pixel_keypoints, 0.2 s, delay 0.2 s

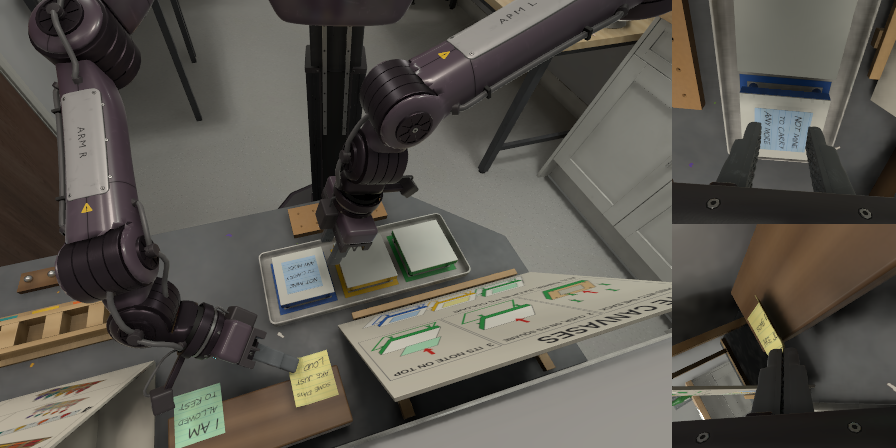R -71 206 499, 76 48 44, -58 21 78, 0. L -8 40 581, -27 60 75, 27 80 -53, 36. Base. Camera 1415, 2 -56 -83

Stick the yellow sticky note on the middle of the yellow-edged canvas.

R381657487456704492448702496 L516466500 B500500500
